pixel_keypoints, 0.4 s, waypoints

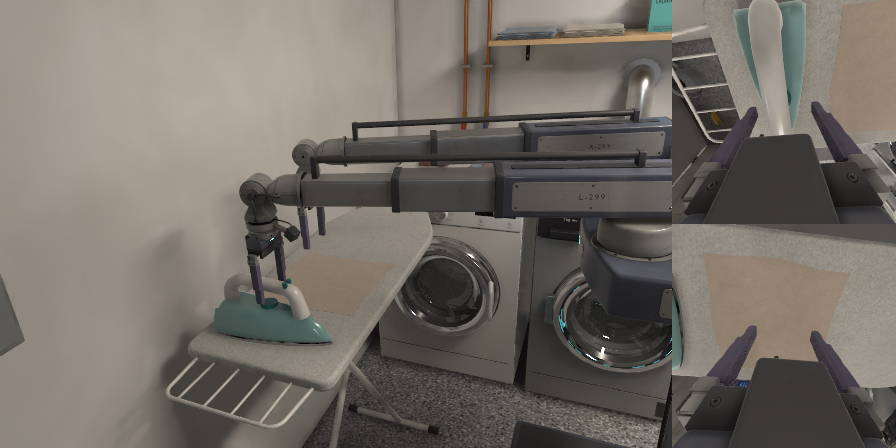R -58 37 1459, 8 92 39, 43 -39 82, 80. L -147 148 1219, 8 92 39, 45 -38 81, 80. Camera 1596, -8 -92 -39

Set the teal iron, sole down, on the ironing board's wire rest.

R474457500469530500486508500 L424525497439587485425606511
